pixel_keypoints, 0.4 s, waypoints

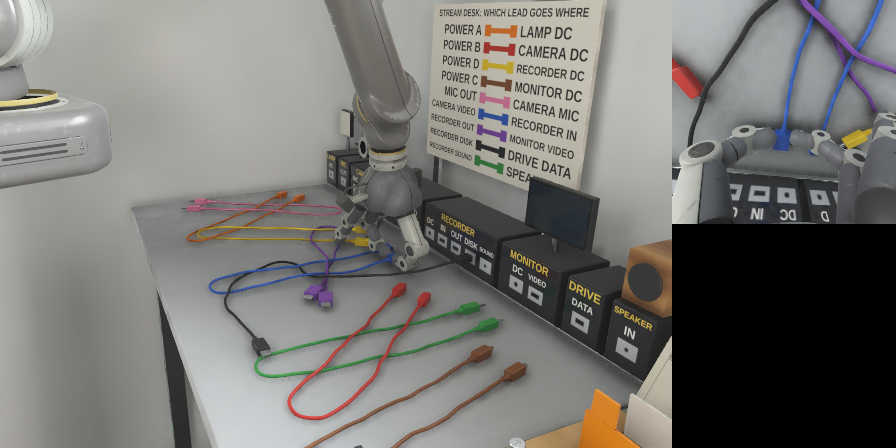R 96 62 1009, 7 90 44, -55 -33 77, 15, tips 0 -22 157, 30 117 164, 0 17 159, -30 102 173. Base. Camera 1267, 0 -94 -34

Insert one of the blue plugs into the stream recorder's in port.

R556426488563528492555521482t500511495i500487508m500483491r500493503 B501500500
